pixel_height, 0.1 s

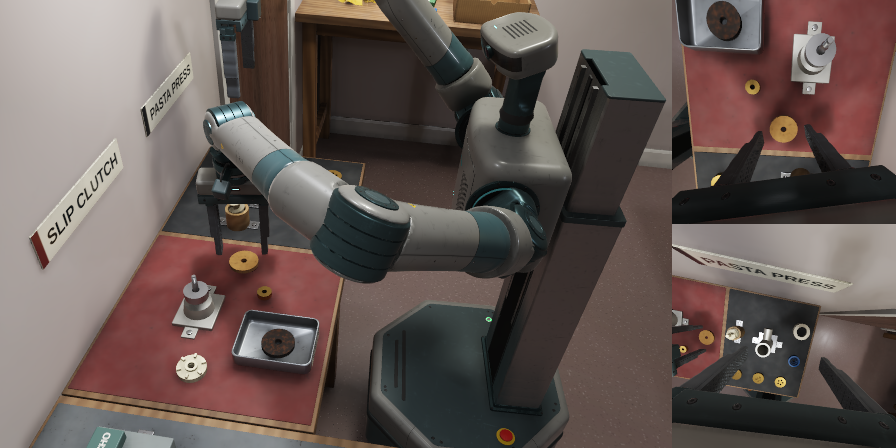R -177 518 1094, 0 100 0, 10 0 100, 128. L -153 725 801, 0 100 0, -100 0 -6, 74. Base. Camera 770, 2 64 77, 100 -4 0

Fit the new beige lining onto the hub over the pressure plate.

R240075252500500500500 L242248038 B500500500
